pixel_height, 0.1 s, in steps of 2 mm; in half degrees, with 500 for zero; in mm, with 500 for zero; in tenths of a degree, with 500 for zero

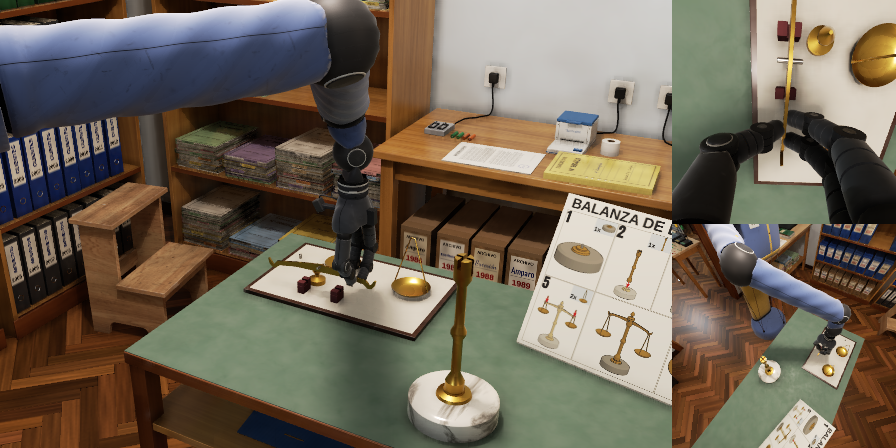R 35 739 1378, 1 100 1, 49 -1 87, 0, tips 0 -10 175, 15 10 177, -15 10 177. Base. Camera 1670, 0 41 91, 100 0 0

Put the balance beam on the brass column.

R354272468500500500500t500528483i500477488m500477489 B500500500
